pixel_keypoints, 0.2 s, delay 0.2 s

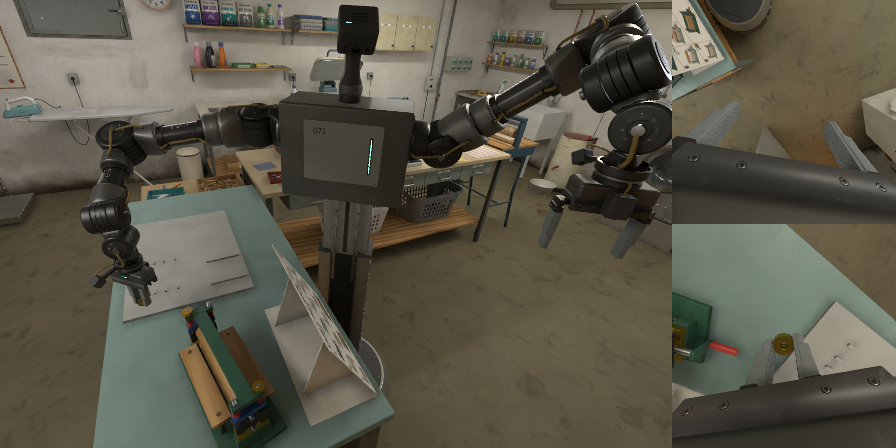R -568 223 960, -5 85 52, -96 -19 22, 24. L 433 37 578, -5 85 52, 98 14 -14, 110. Base. Camera 1668, 5 -85 -52

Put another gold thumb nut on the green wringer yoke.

R307591392325640409312643391 L775437500783538500703522500 B500500500
